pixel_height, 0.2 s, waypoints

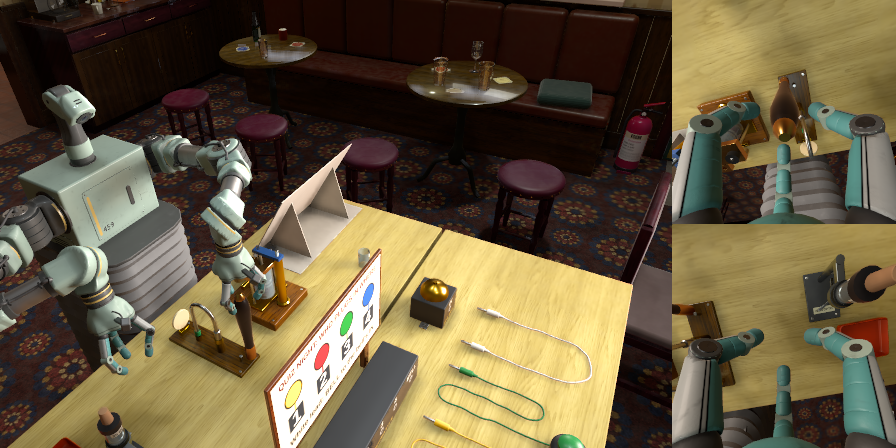R -477 875 717, 25 94 -22, -92 16 -35, 53, tips 0 -34 146, 30 17 147, -30 17 146. L -262 857 877, 0 100 0, -27 0 -96, 63, tips 0 40 147, 34 -20 146, -34 -20 146. Base. Camera 1085, -2 59 81, 100 3 0

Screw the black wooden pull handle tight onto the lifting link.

R131357210500500500501t500500500i500500500m500500500 L240301213500500500486t500490500i491505500m508505500 B500500500
